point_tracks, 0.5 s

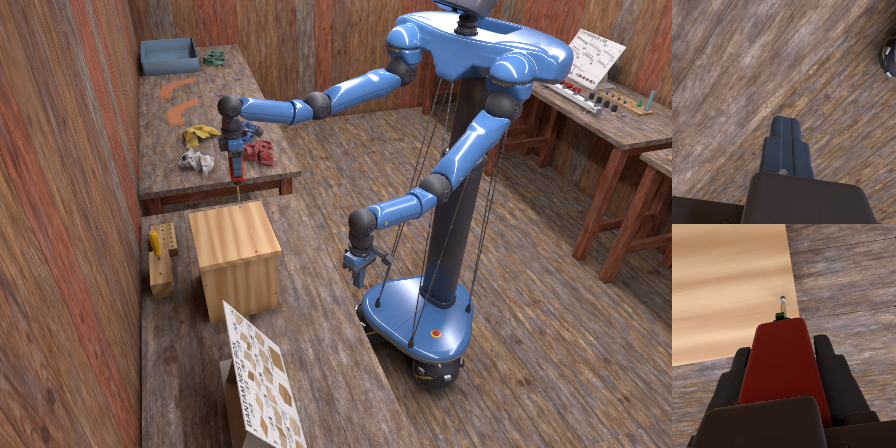R -342 -189 1708, -3 80 59, -34 -57 75, 46. L 67 174 1485, -2 80 59, 68 -42 60, 0. Base. Camera 1300, 2 -80 -60
0: (231.6, 135.8, 1.636)
1: (236.8, 172.4, 1.683)
2: (233.1, 163.0, 1.732)
10: (359.3, 250.4, 1.414)
11: (359.6, 280.0, 1.491)
12: (355.2, 283.3, 1.479)
base: (0.000, 0.000, 0.000)

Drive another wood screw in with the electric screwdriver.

0: (231.1, 142.6, 1.650)
1: (236.7, 177.9, 1.701)
2: (233.7, 169.9, 1.743)
10: (359.1, 250.8, 1.415)
11: (359.4, 280.3, 1.492)
12: (355.0, 283.6, 1.480)
